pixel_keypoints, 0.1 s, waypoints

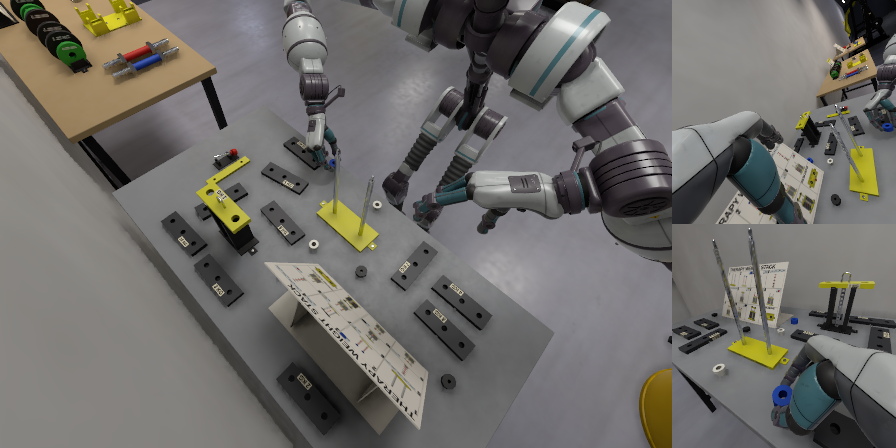R -11 -212 1070, 46 66 59, -49 75 -45, 17, tips 22 30 153, 23 81 155, 8 54 84. L 226 -12 588, -33 44 84, 94 26 24, 119, tips 21 14 152, 30 -130 154, 6 -130 154. Base. Camera 881, 3 -50 -87

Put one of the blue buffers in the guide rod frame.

R479364495498404492494410499t501506499i500495498m500500498 L665438500 B499499500
